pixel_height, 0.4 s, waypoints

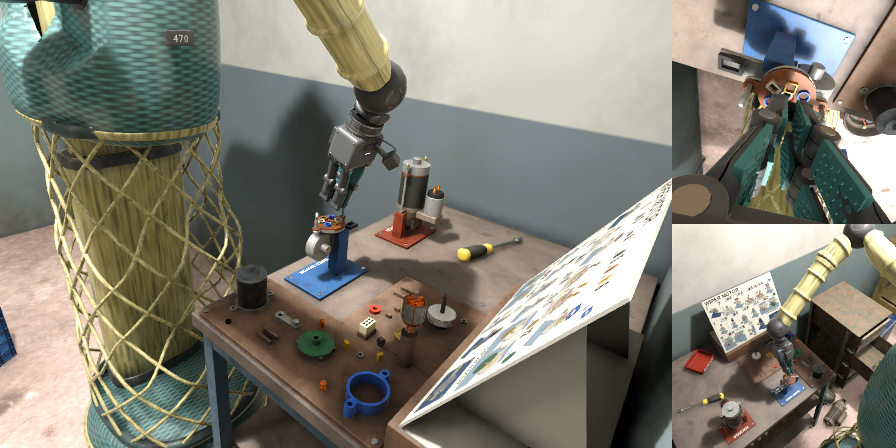R 17 308 767, -26 94 22, -65 0 -76, 7. Base. Camera 490, 3 43 90, 100 -6 0

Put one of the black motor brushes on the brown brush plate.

R334198174500501500493 B500500500
